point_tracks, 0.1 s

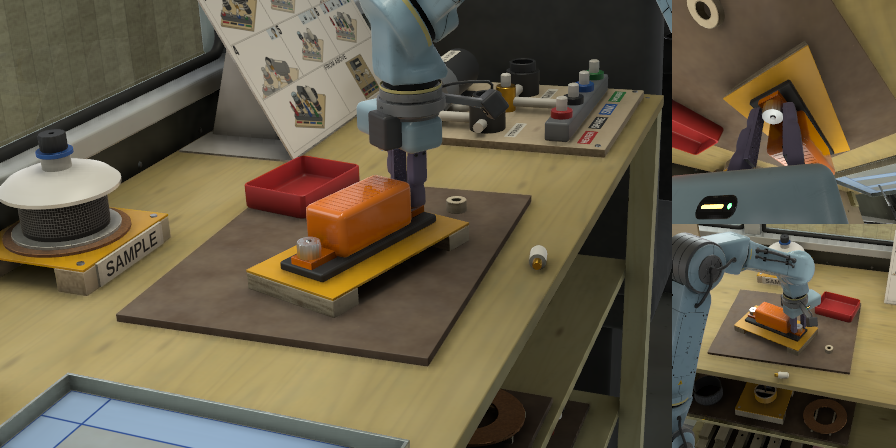R 82 -33 1141, 5 92 38, 50 31 -81, 23. Camera 1331, -6 -92 -38
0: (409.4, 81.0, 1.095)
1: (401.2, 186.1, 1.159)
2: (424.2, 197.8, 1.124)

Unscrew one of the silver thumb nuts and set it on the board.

0: (412.1, 79.6, 1.100)
1: (399.5, 187.1, 1.156)
2: (431.6, 192.8, 1.136)
